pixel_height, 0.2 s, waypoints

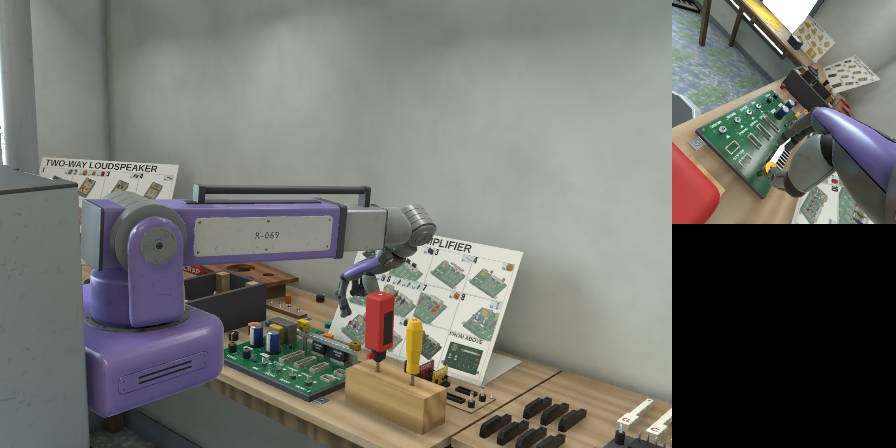R 55 497 1479, -2 100 0, -85 -2 53, 34, tips 15 24 122, 24 72 123, 6 72 123, -9 32 78, -18 32 70. Base. Camera 646, 1 21 98, 100 -3 0

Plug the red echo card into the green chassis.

R362312150500531500489t500505500i500492500m500495500r500500500l500501500 B500500500
